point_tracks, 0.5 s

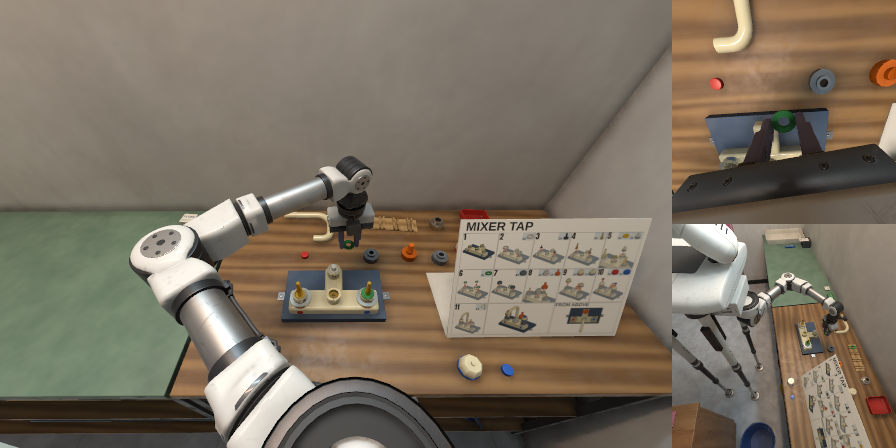R 36 52 703, 0 70 71, 99 -11 12, 31. Base. Head 11 45. Camera 1445, 0 -71 -70
0: (349.8, 209.7, 0.618)
1: (338.7, 242.8, 0.700)
2: (356.8, 240.5, 0.706)
base: (0.000, 0.000, 0.000)
head: (0.197, 0.779)

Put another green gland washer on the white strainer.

0: (332.8, 226.7, 0.576)
1: (329.0, 258.9, 0.660)
2: (336.9, 258.9, 0.660)
head: (0.200, 0.778)
